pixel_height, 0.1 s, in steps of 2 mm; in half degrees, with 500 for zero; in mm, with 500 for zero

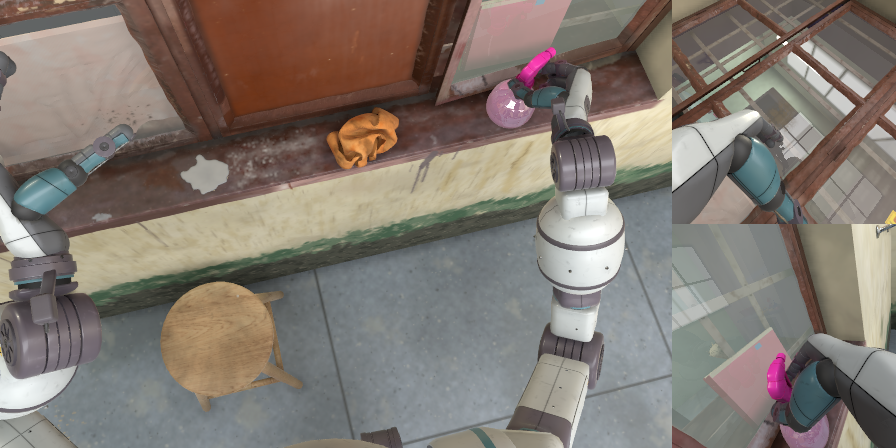R 361 907 566, -50 58 65, 79 0 61, 19, tips 23 31 153, 22 87 154, 9 54 83. L -302 529 298, 46 -8 88, 85 31 -42, 119, tips 21 13 152, 30 -130 154, 6 -130 154. Camera 1880, 0 96 29, 100 0 0

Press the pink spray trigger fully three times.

R527077486500500500485t501512497i502488497m500500498 L059103676
